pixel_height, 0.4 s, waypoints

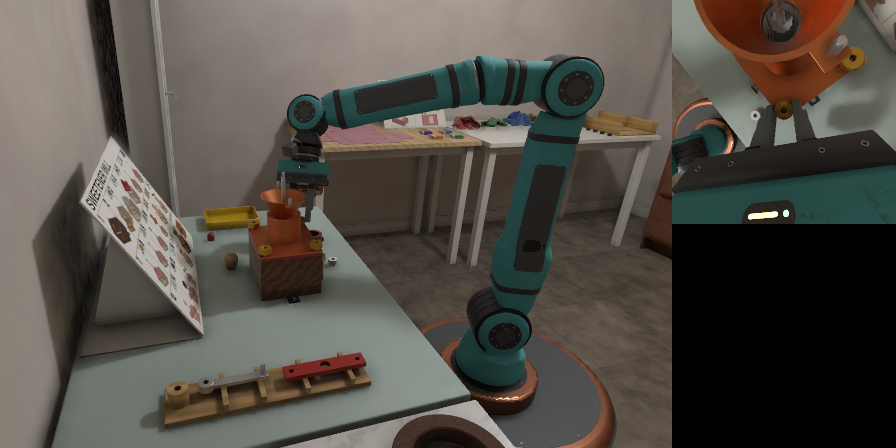R -64 390 950, -5 91 -42, -99 0 12, 23. Base. Camera 506, 2 39 92, 100 -4 0

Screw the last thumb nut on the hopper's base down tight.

R299215116500496500490 B500500500
